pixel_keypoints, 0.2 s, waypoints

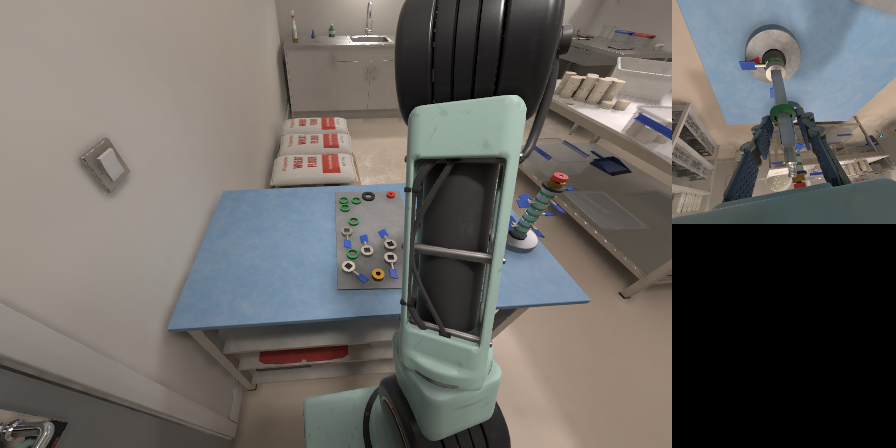R 413 -21 695, 52 40 75, -45 -63 64, 40. Base. Camera 680, 0 -71 -71

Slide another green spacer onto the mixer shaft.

R631492587642524583628508571 B500500500
